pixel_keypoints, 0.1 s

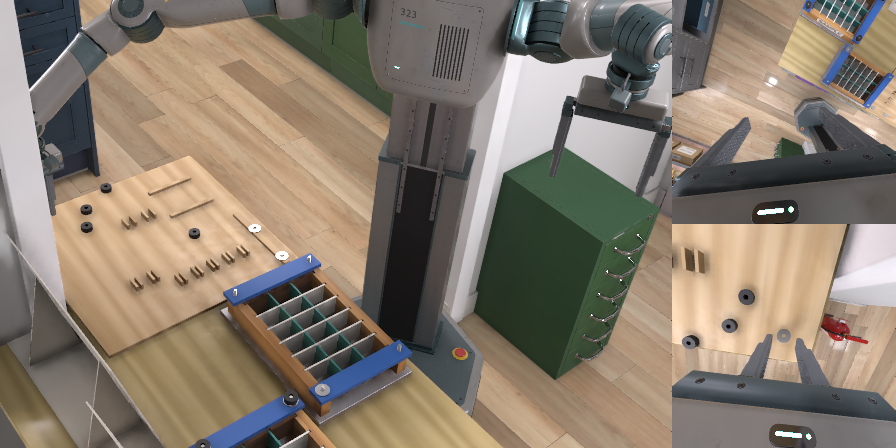R -692 -24 2134, -7 76 65, -76 38 -53, 43. L 423 -76 1474, -7 76 65, -96 -24 17, 128. Base. Camera 2320, 7 -76 -65

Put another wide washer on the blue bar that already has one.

R200430503 L778338500713413500804445500 B500500500
